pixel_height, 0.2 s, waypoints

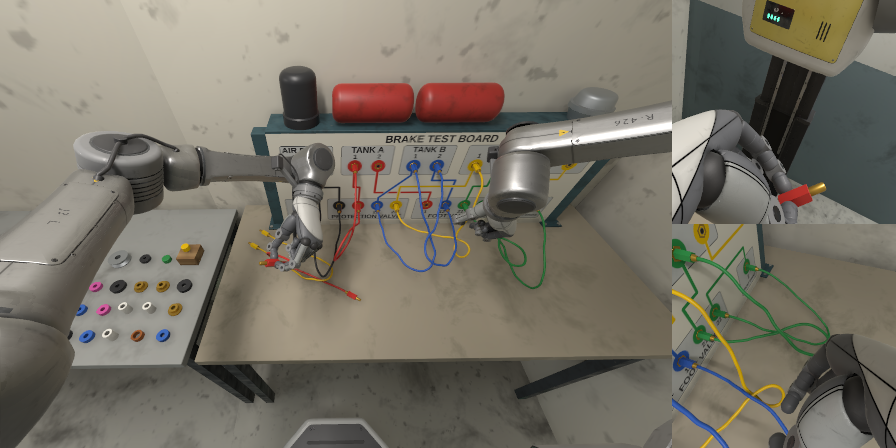R 314 461 423, -36 83 43, 92 39 1, 10, tips 17 32 122, 18 69 124, 7 47 80, -11 43 71. L -124 446 301, -64 61 -46, -59 -2 80, 1, tips 18 -38 122, 20 -61 124, 7 -49 68, -11 -47 61. Base. Head -1 47. Camera 704, 0 74 68, 100 0 0

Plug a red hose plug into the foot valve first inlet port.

R464224243500500498499t500500500i500501499m500500500r500500500 L269233342495552513499t497490496i500509496m500500500r500500500 B500500500
